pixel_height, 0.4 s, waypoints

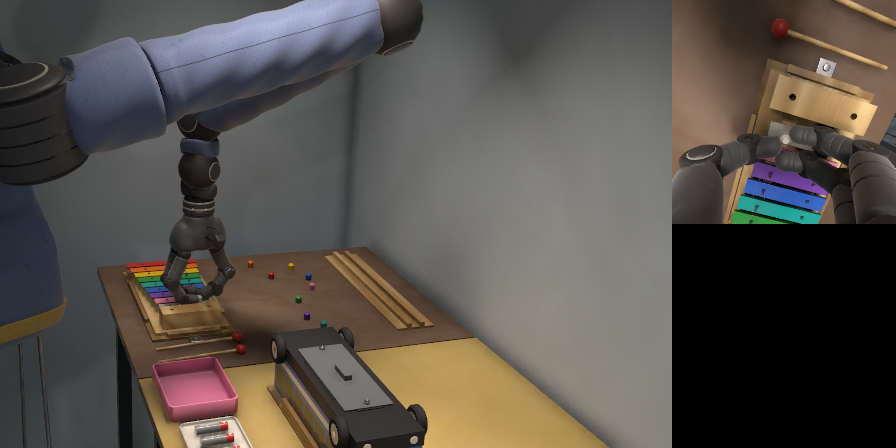R -231 683 1593, 0 100 -1, -82 0 -58, 0, tips 0 -14 158, 15 15 160, -15 1 155. Base. Camera 719, 2 31 95, 100 -6 0

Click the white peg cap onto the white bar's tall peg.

R208281069501501500514t500494501i500505500m500514504 B500500500
